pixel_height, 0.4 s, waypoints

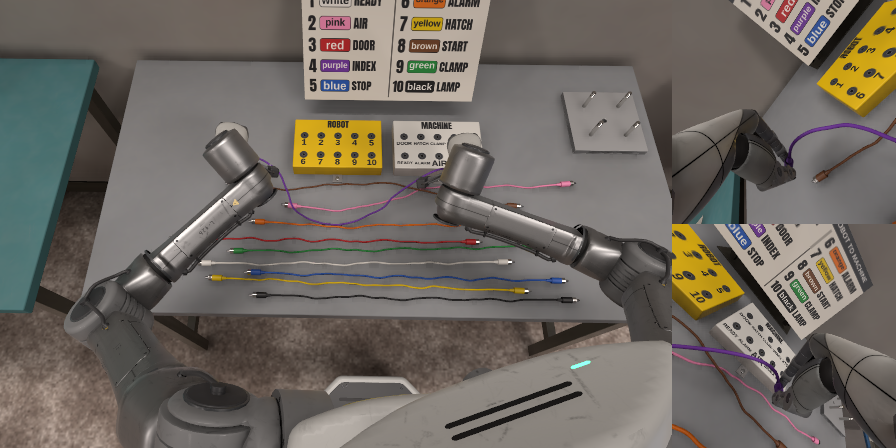R 280 921 525, 30 95 -1, 3 0 100, 2, tips 16 37 134, 17 61 136, 7 49 68, -11 47 60. L -236 921 553, -31 95 0, -1 0 -100, 1, tips 16 -38 135, 18 -63 136, 7 -49 68, -11 -46 60. Base. Camera 1040, 0 92 40, 100 0 0

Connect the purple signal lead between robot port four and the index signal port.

R464156131501500536498t504528488i506471487m500500500r500499500 L272142132500500465499t501482493i502519493m500500500r500501501
